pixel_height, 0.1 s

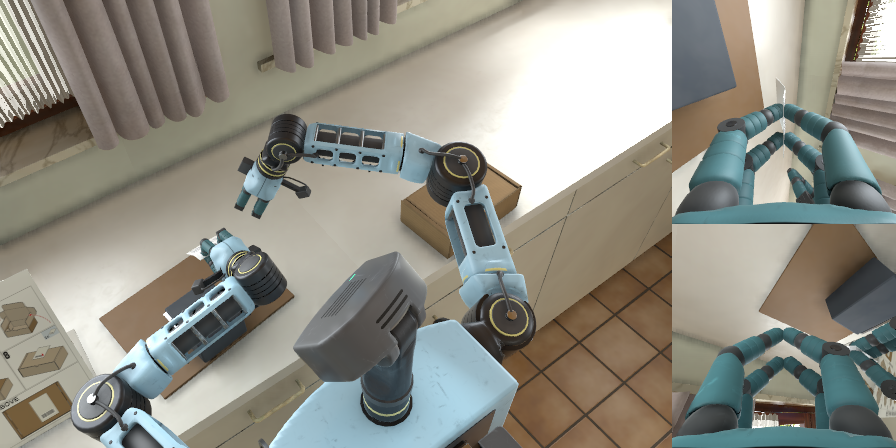R -225 914 842, -46 88 10, -21 0 -98, 0, tips 19 -7 130, 19 6 131, -19 6 130, -19 -7 130. L -283 926 738, -53 50 68, -31 -87 39, 0, tips 18 5 130, 19 -6 130, -19 -5 131, -19 6 131. Base. Camera 1119, -4 76 65, 100 5 0

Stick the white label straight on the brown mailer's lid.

R247205205500500500500t500502500i500496498m500497499r500503499 L214250193t500490495i500517491m500519489r500481490 B499496500
